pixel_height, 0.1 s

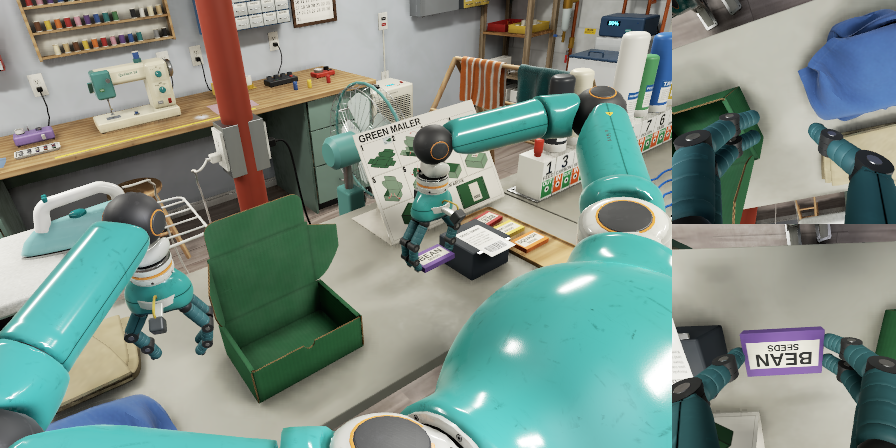R 145 551 812, -1 100 -2, -84 -1 -54, 77, tips 0 -48 145, 12 46 147, -12 46 147. L -291 501 542, -5 99 9, -97 -3 -23, 50, tips 0 34 146, 12 -33 146, -12 -32 146. Base. Camera 674, -5 49 87, 100 9 0

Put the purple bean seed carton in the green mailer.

R409259124500500500485t500510500i500493500m500493500 L177344174500500500501t500500500i500499500m500500500 B500500500
